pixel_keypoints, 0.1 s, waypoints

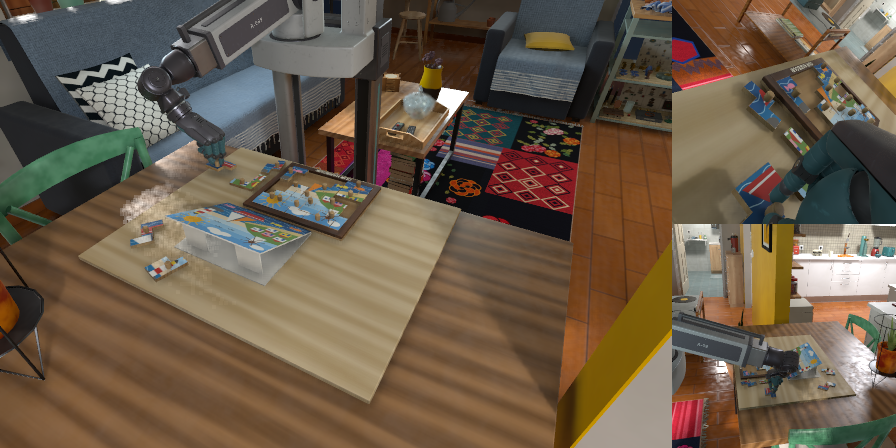R -326 -172 1075, 0 78 62, 97 15 -18, 0, tips 15 40 122, 19 62 123, 6 37 87, -9 31 78, -19 32 70. Base. Camera 596, 0 -78 -63

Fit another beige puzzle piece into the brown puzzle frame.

R372330487378393489385394488t500506498i498498499m500500500r500500500l500500500 B500499500
